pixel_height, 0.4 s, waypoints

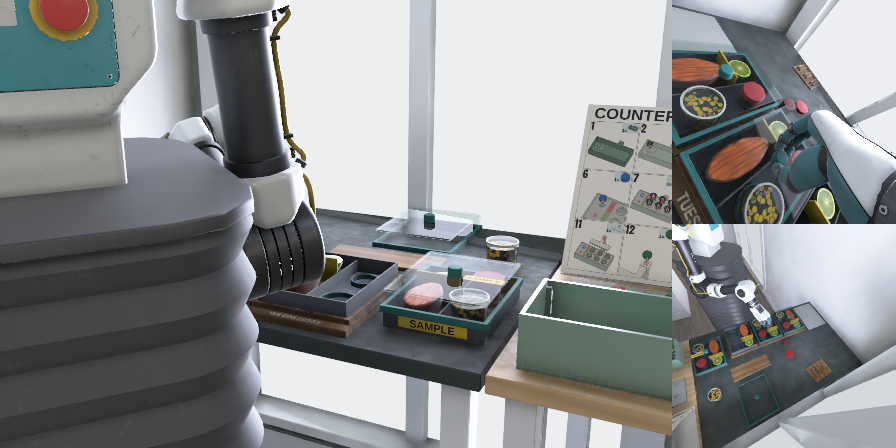R -162 356 1144, 0 100 2, -1 -2 100, 13, tips 15 32 123, 24 61 125, 6 61 124, -10 42 56, -22 42 51. Base. Camera 439, -1 28 96, 100 2 0

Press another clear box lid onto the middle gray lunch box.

R239237080499500500487t501515496i499492497m500494497r500500500l500500500 B500500500
